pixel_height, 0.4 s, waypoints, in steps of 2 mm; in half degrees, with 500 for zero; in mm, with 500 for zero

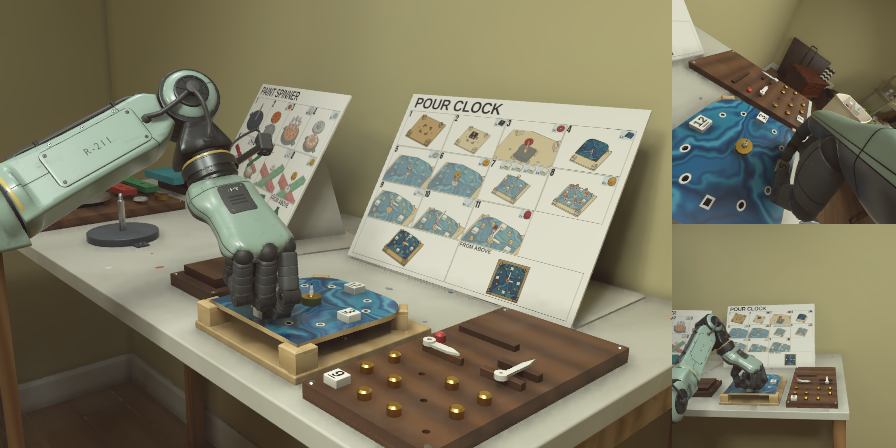R -84 303 777, 3 100 8, 59 5 -81, 6, tips 22 37 129, 24 71 131, 8 54 76, -13 52 67. Camera 1164, 0 24 97, 100 0 0

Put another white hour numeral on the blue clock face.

R263313431500500500503t500498500i500504500m500500501r500500501
